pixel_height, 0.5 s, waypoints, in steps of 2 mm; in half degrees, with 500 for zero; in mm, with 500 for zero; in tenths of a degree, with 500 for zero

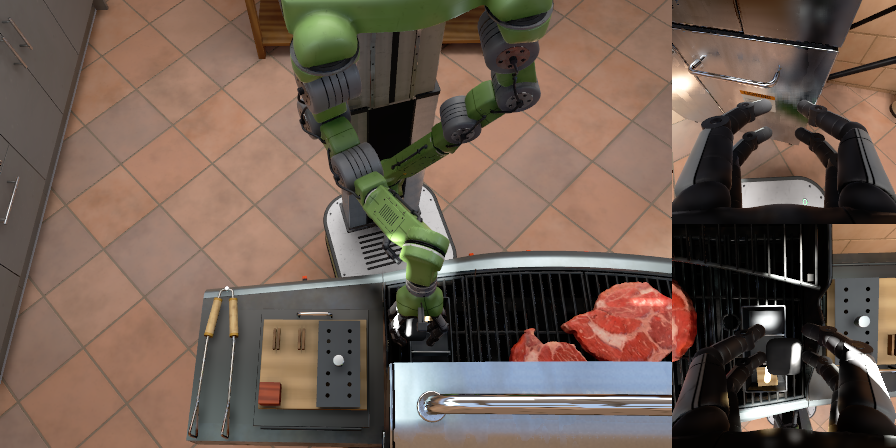R 116 1249 329, -1 92 -39, -100 -1 2, 40, tips 19 -28 146, 18 28 147, -18 30 147, -18 -30 147. L 132 1650 667, 17 50 -85, -98 0 -19, 28, tips 18 22 147, 18 -22 147, -18 -22 147, -18 22 147. Base. Camera 2318, -4 90 43, 100 4 0

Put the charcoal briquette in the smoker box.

R432335503494500499501t500500500i500500500m500492499r500509498 L403257334500500500501t500500500i500500500m500500500r500500500 B500500500
